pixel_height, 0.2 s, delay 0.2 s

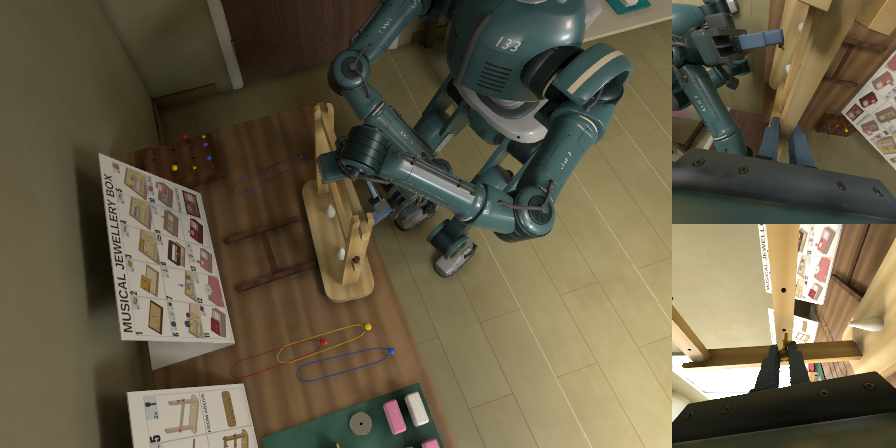R 52 927 451, -79 0 -62, -14 98 17, 13. L 1 770 491, -15 90 41, -95 -3 -30, 14. Base. Camera 1097, -1 90 44, 100 2 0

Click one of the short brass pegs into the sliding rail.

R366219151514495493494 L342174312500498496487 B500500500
